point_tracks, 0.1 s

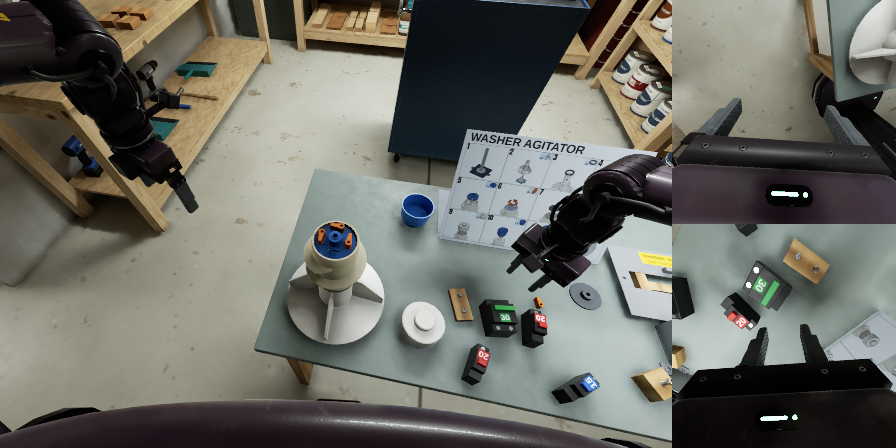R 398 112 656, 0 58 81, -60 -65 46, 42. L -316 -61 586, 0 58 82, 84 44 -32, 110. Base. Camera 1463, 0 -58 -81
0: (555.6, 246.5, 0.558)
1: (535.9, 286.8, 0.642)
2: (510.1, 265.6, 0.670)
10: (134.5, 140.5, 0.488)
11: (192.0, 205.5, 0.565)
12: (145.9, 177.4, 0.606)
base: (0.000, 0.000, 0.000)

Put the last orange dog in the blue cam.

0: (575.3, 254.8, 0.579)
1: (551.1, 294.8, 0.660)
2: (531.1, 270.3, 0.694)
10: (134.7, 140.4, 0.488)
11: (192.1, 205.5, 0.565)
12: (146.0, 177.4, 0.606)
